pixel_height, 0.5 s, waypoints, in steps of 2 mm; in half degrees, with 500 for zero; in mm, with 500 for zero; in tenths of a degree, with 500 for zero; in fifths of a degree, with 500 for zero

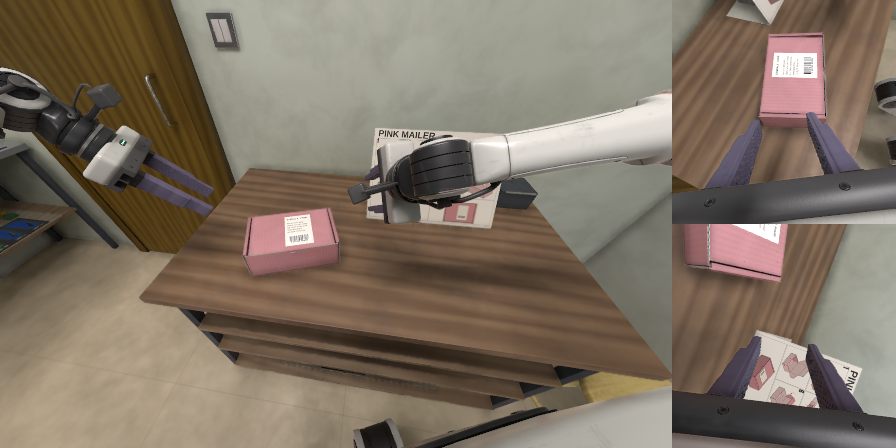R 85 298 426, -14 65 75, -12 -76 64, 60. L -280 287 387, 57 79 22, 35 0 -94, 60. Base. Head -14 43. Camera 1166, 0 68 73, 100 0 0

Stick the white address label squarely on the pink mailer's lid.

done
